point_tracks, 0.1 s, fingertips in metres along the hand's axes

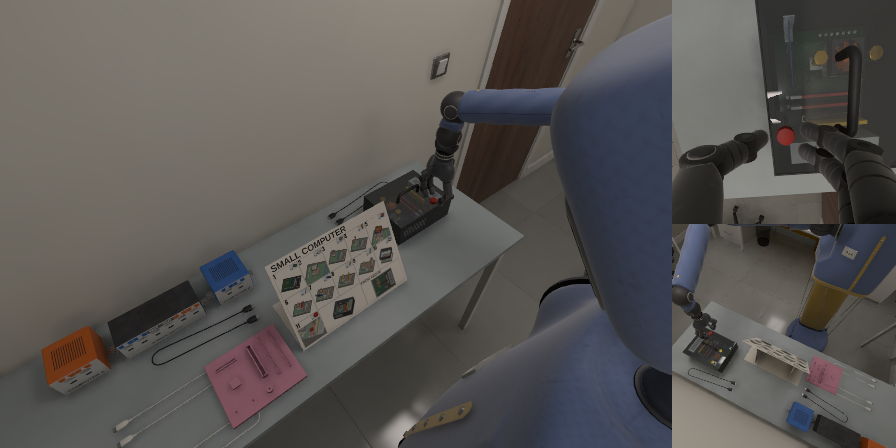R 361 -102 1338, 3 67 74, -47 -65 60, 39, tips 0 -32 177, 15 30 178, -15 30 178. Base. Camera 1065, -3 -67 -74
0: (439.6, 169.8, 1.249)
1: (438.9, 200.2, 1.320)
2: (428.6, 190.4, 1.356)
3 thumb: (0.000, -0.032, 0.177)
4 index: (0.015, 0.030, 0.178)
5 middle: (-0.015, 0.030, 0.178)
base: (0.000, 0.000, 0.000)

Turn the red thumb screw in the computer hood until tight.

0: (442.8, 167.8, 1.216)
1: (445.4, 201.4, 1.282)
2: (426.9, 184.4, 1.336)
3 thumb: (0.000, -0.052, 0.177)
4 index: (0.015, 0.051, 0.178)
5 middle: (-0.015, 0.051, 0.178)
